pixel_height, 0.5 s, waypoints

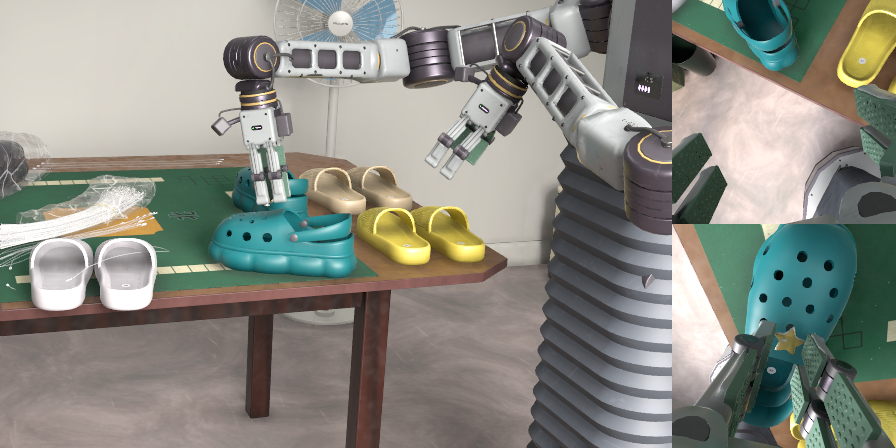R -85 449 1753, 20 98 -4, 15 1 99, 26. L 206 358 1642, -45 86 22, 42 -1 91, 112. Camera 585, 2 28 96, 100 -6 0

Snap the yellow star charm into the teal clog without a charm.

R271201115500500500475 L449162227
